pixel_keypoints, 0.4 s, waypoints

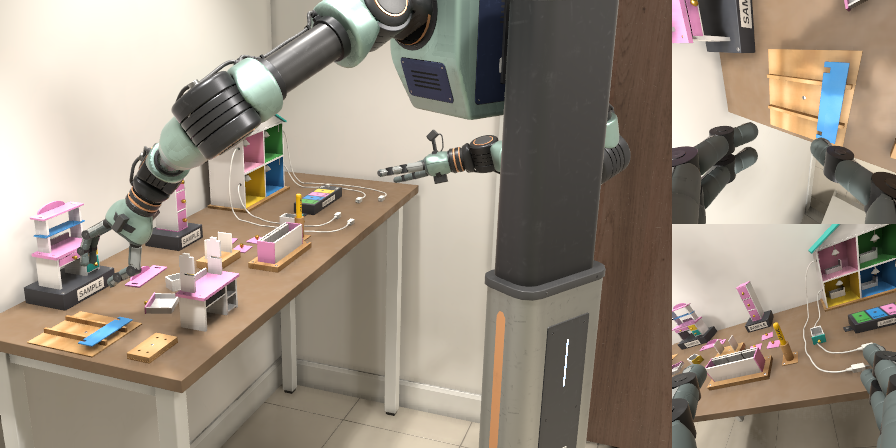R 135 -123 1984, -94 18 31, 31 -2 95, 126, tips 0 -75 146, 12 74 147, -12 74 147. L -430 81 1492, -55 76 35, 75 63 -17, 44, tips 0 31 146, 12 -30 147, -12 -30 147. Base. Camera 682, -1 -95 -31

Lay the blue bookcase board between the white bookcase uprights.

R602409500547422500561425500 L270518514284614509254600516t500500500i500500500m500500500 B500500500
